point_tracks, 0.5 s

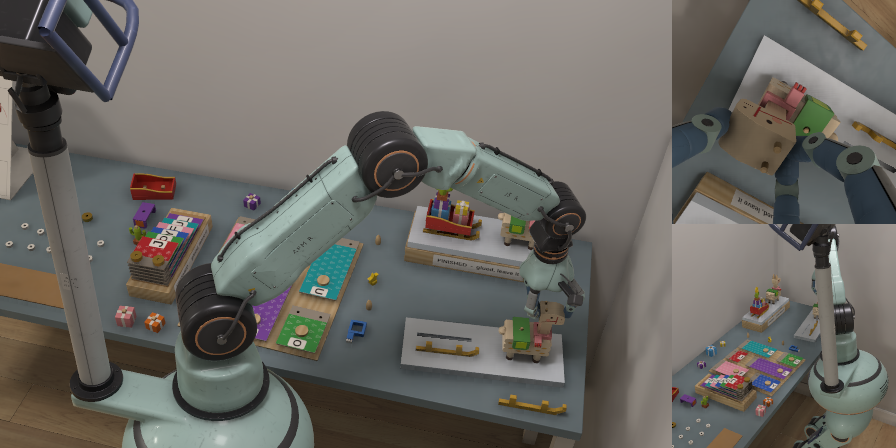R 386 162 1551, 5 74 67, -99 -7 14, 27, tips 0 -50 146, 5 5 144, -4 5 144. Base. Camera 1354, -1 -72 -70
0: (547.0, 263.7, 1.470)
1: (551.4, 309.5, 1.548)
2: (526.3, 307.3, 1.555)
3: (0.000, -0.050, 0.146)
4: (0.005, 0.005, 0.144)
5: (-0.004, 0.005, 0.144)
base: (0.000, 0.000, 0.000)

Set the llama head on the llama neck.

0: (544.9, 267.6, 1.479)
1: (550.7, 313.0, 1.556)
2: (523.2, 310.6, 1.563)
3: (0.000, -0.016, 0.138)
4: (-0.023, -0.013, 0.117)
5: (0.024, -0.014, 0.116)
